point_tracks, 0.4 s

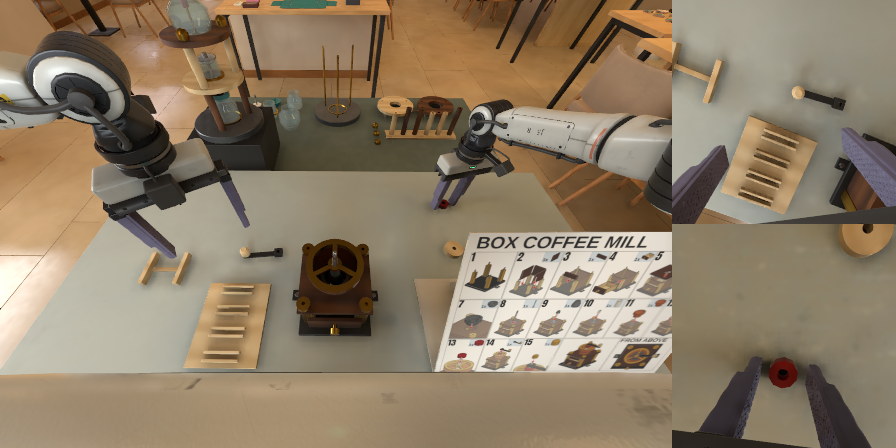R 313 -63 689, 1 58 81, -97 21 -14, 48. L -231 18 429, 0 58 81, 87 -40 29, 121. Base. Head 0 54. Camera 538, 0 -58 -81
0: (460.4, 169.8, 0.591)
1: (453.4, 199.1, 0.693)
2: (432.3, 203.6, 0.684)
10: (169.6, 185.5, 0.332)
11: (245.0, 217.3, 0.450)
12: (165.3, 249.8, 0.408)
base: (0.000, 0.000, 0.000)
head: (-0.002, 0.949)

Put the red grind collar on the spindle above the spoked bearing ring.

0: (460.7, 169.9, 0.591)
1: (446.3, 200.7, 0.690)
2: (440.0, 202.1, 0.687)
10: (169.6, 185.6, 0.332)
11: (245.0, 217.4, 0.450)
12: (165.4, 249.9, 0.409)
